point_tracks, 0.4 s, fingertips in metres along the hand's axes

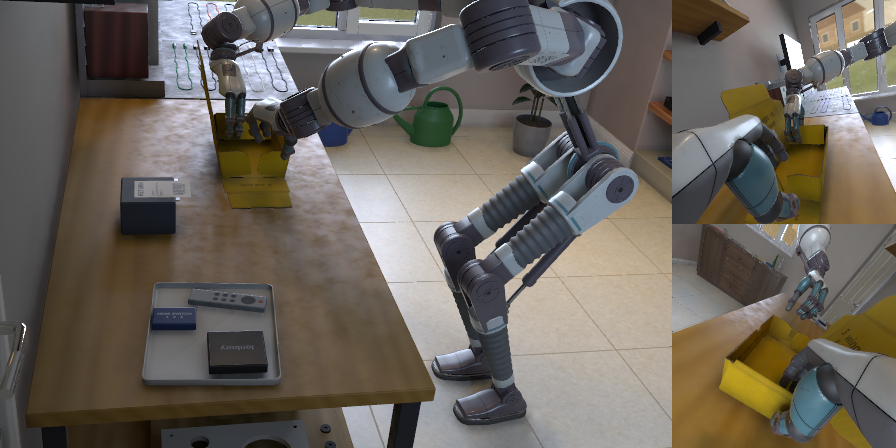R -265 -250 2137, -7 91 40, 22 40 -89, 40, tips 21 29 153, 30 89 154, 6 90 154. L -142 -186 1900, -8 55 83, 67 65 -36, 54, tips 21 -20 153, 30 -95 154, 6 -95 154. Base. Camera 1633, 9 -87 -48
0: (233.2, 80.3, 2.089)
1: (231.0, 122.6, 2.164)
2: (233.5, 129.7, 2.110)
3 thumb: (0.021, 0.029, 0.153)
4 index: (0.030, 0.089, 0.154)
5 middle: (0.006, 0.090, 0.154)
10: (274.3, 106.7, 1.800)
11: (283.7, 151.7, 1.887)
12: (262.8, 131.9, 1.914)
13 thumb: (0.021, -0.020, 0.153)
14 index: (0.030, -0.095, 0.154)
15 middle: (0.006, -0.095, 0.154)
base: (0.000, 0.000, 0.000)

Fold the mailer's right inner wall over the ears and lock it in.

0: (233.1, 80.7, 2.090)
1: (230.8, 122.8, 2.166)
2: (233.4, 130.2, 2.110)
3 thumb: (0.021, 0.026, 0.153)
4 index: (0.030, 0.090, 0.155)
5 middle: (0.005, 0.090, 0.155)
10: (266.9, 118.9, 1.778)
11: (284.7, 155.0, 1.880)
12: (255.2, 135.4, 1.898)
13 thumb: (0.021, -0.014, 0.153)
14 index: (0.030, -0.101, 0.154)
15 middle: (0.006, -0.101, 0.154)
